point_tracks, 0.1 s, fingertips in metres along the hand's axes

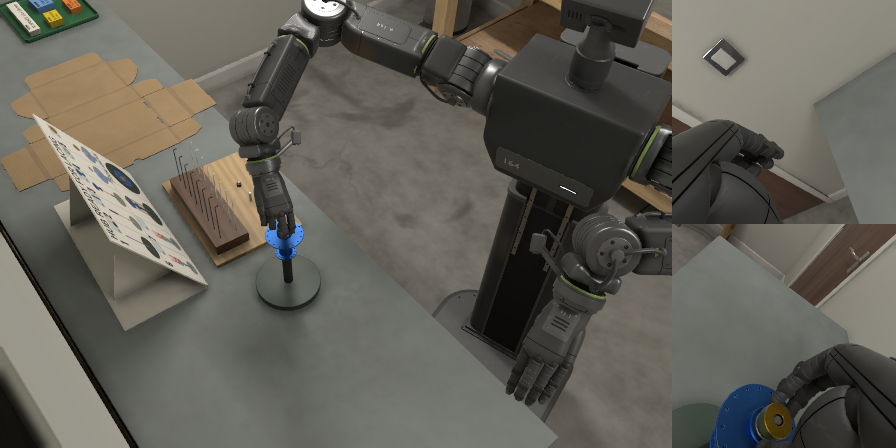R -104 1 1261, -1 64 77, 36 72 -59, 24, tips 13 21 104, 20 59 105, 5 58 106, -8 34 55, -18 33 50. L 269 193 900, 0 65 76, 60 -61 52, 81, tips 13 10 103, 18 -89 104, 3 -90 105, -11 -90 102, -24 -88 86. Base. Camera 1155, 0 -65 -76
0: (278.2, 181.1, 1.169)
1: (277.9, 215.4, 1.274)
2: (285.2, 231.9, 1.248)
3 thumb: (0.013, 0.021, 0.104)
4 index: (0.020, 0.059, 0.105)
5 middle: (0.005, 0.058, 0.106)
6 ring: (-0.008, 0.034, 0.055)
7 little: (-0.018, 0.033, 0.050)
10: (551.3, 315.9, 0.809)
11: (544.7, 337.2, 0.926)
12: (512.8, 389.8, 0.874)
13 thumb: (0.013, 0.010, 0.103)
14 index: (0.018, -0.089, 0.104)
15 middle: (0.003, -0.090, 0.105)
16 ring: (-0.011, -0.090, 0.102)
17 little: (-0.024, -0.088, 0.086)
base: (0.000, 0.000, 0.000)

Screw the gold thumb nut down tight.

0: (278.5, 180.7, 1.168)
1: (284.0, 218.5, 1.268)
2: (280.4, 229.8, 1.249)
3 thumb: (0.014, 0.032, 0.101)
4 index: (0.019, 0.052, 0.104)
5 middle: (0.005, 0.051, 0.103)
6 ring: (-0.008, 0.034, 0.053)
7 little: (-0.017, 0.033, 0.048)
10: (551.5, 315.7, 0.809)
11: (544.8, 337.1, 0.926)
12: (512.9, 389.7, 0.874)
